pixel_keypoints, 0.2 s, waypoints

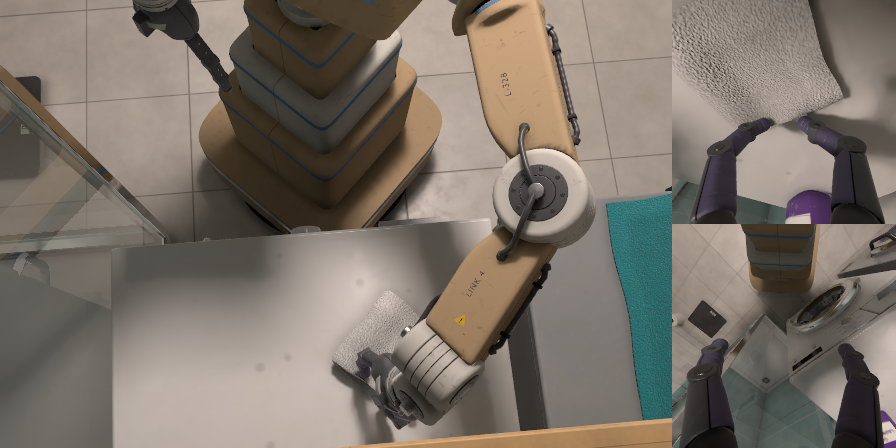R -203 -231 950, 0 23 97, 76 63 -15, 126, tips 0 -74 146, 0 74 147. L 56 236 1023, -23 23 95, 48 87 -10, 31, tips 0 24 146, 0 -24 147. Camera 1935, 0 -24 -97

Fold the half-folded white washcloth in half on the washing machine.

R327170500309194500388290500 L563741506547768505528716505i500500500
